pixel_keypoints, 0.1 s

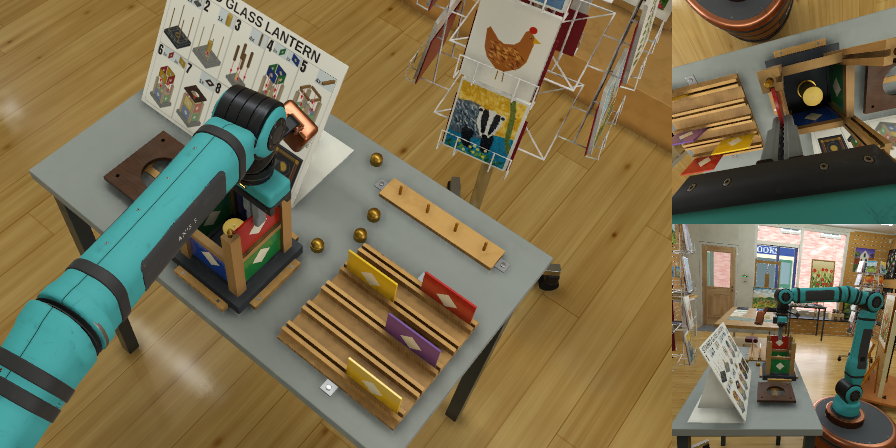R -128 -13 1203, -4 56 83, -77 -55 33, 3. Camera 1172, 4 -56 -83

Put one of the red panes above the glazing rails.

R416420503424493504416484502
